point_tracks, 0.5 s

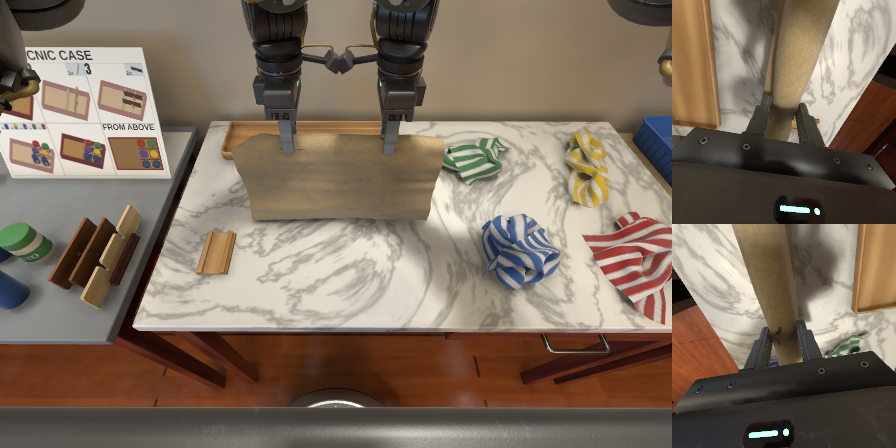R 96 -154 571, 0 65 76, 1 -76 65, 34. L -86 -157 573, 0 65 76, -1 76 -65, 35. Base. Head 0 54. Camera 1392, 0 -58 -81
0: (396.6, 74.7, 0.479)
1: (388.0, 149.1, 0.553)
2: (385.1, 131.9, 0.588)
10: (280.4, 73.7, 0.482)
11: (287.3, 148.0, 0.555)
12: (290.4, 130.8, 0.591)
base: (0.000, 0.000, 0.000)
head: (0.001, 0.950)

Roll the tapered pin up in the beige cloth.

0: (395.4, 53.8, 0.482)
1: (385.8, 123.9, 0.575)
2: (384.3, 106.2, 0.599)
10: (281.5, 53.0, 0.484)
11: (289.7, 123.1, 0.577)
12: (291.7, 105.3, 0.601)
head: (0.004, 0.950)
